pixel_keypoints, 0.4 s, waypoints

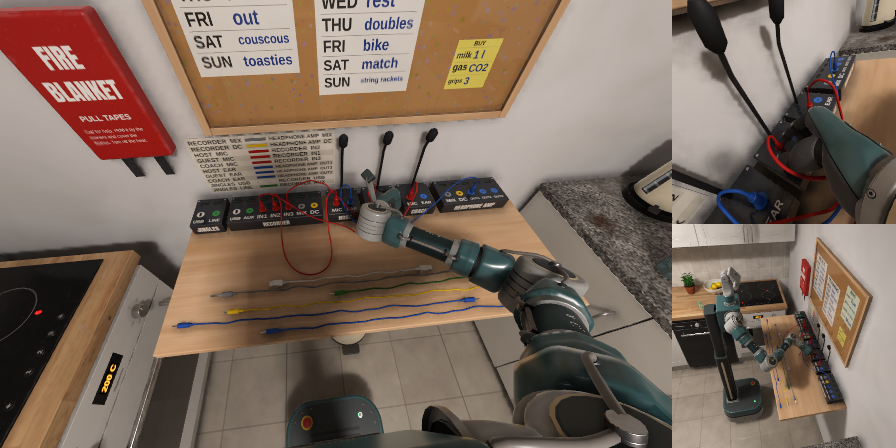R 121 -92 759, -30 -23 93, 93 -28 23, 1, tips 16 36 124, 17 59 126, 7 45 63, -10 43 56, -22 42 51. Base. Head -7 52. Camera 1537, 0 -62 -78

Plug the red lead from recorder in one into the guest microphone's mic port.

R557469521535462520539460517t503531486i505470485m500500501r500500499l500500500 B500500500
